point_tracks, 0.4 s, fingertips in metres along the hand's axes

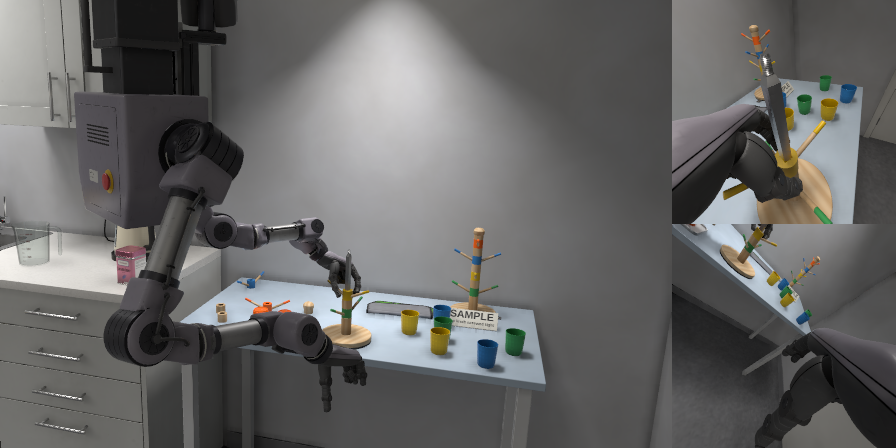R 17 372 1323, 21 96 20, 60 -29 75, 96, tips 15 -12 123, 26 105 124, 5 106 125, -11 40 66, -27 37 59. L 34 209 1853, 22 96 -18, -85 9 -52, 48, tips 15 -15 125, 23 -78 126, 5 -78 126, -11 -40 65, -27 -38 59. Base. Camera 1568, 3 -98 -22
0: (330.9, 341.7, 1.299)
1: (326.5, 405.2, 1.279)
2: (357.5, 379.0, 1.366)
3 thumb: (0.015, -0.012, 0.123)
4 index: (0.026, 0.105, 0.124)
5 middle: (0.005, 0.106, 0.125)
6 ring: (-0.011, 0.040, 0.066)
7 little: (-0.027, 0.037, 0.059)
10: (337.7, 252.9, 1.875)
11: (336.8, 292.2, 1.836)
12: (355.3, 288.8, 1.871)
13 thumb: (0.015, -0.015, 0.125)
14 index: (0.023, -0.078, 0.126)
15 middle: (0.005, -0.078, 0.126)
16 ring: (-0.011, -0.040, 0.065)
17 little: (-0.027, -0.038, 0.059)
base: (0.000, 0.000, 0.000)

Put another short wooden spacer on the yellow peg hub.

0: (330.9, 341.8, 1.299)
1: (326.5, 405.2, 1.279)
2: (357.5, 378.9, 1.366)
10: (331.2, 247.2, 1.897)
11: (330.3, 285.9, 1.856)
12: (348.6, 282.7, 1.893)
14 index: (0.024, -0.079, 0.126)
15 middle: (0.005, -0.079, 0.126)
16 ring: (-0.011, -0.040, 0.066)
